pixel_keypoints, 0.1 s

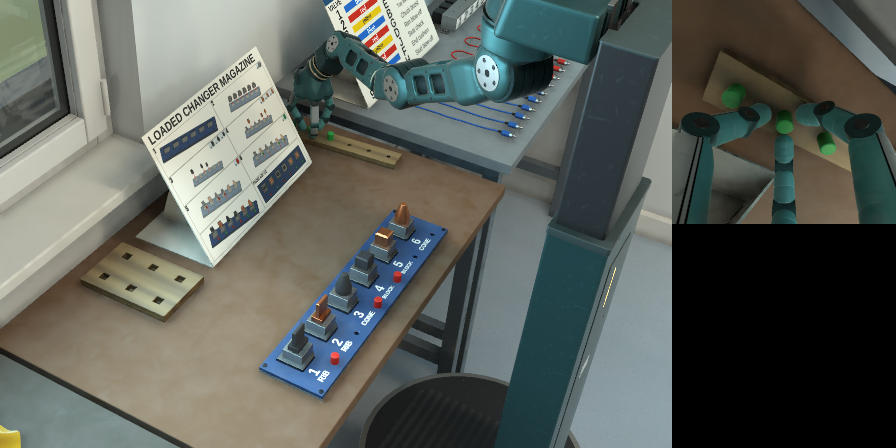R -58 -232 2228, -5 77 63, 92 28 -27, 27, tips 0 -22 152, 18 11 152, -19 11 152. Base. Camera 1264, 5 -77 -63

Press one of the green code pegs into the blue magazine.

R476290500465350501486358500t500500500i500500500m500499500 B500500500
